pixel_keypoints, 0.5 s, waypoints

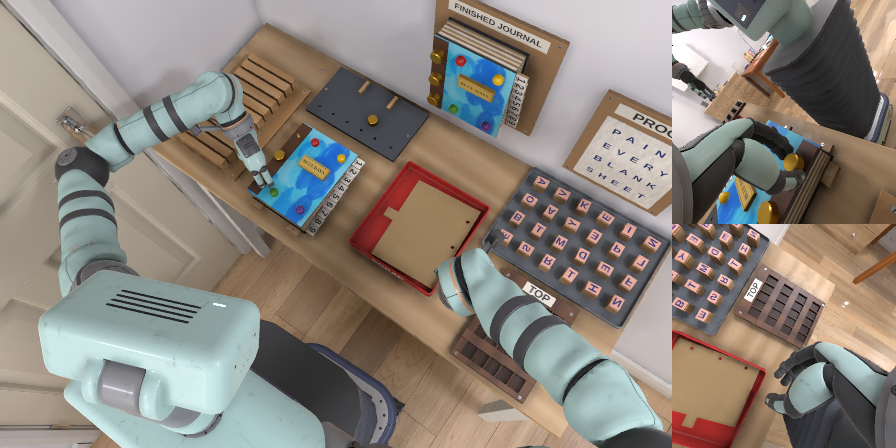R 181 96 876, -29 -28 91, 47 79 39, 20, tips 13 23 104, 20 56 105, 5 56 105. L -159 -102 1104, 12 37 92, -54 -76 37, 25, tips 16 -20 104, 20 -58 105, 6 -59 105. Base. Camera 1029, -12 -36 -92

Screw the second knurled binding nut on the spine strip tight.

R643630499600569498610598500t500499500i500500500m500501500 L408385500412430494436424506t499501500i500500500m500500500 B500500500
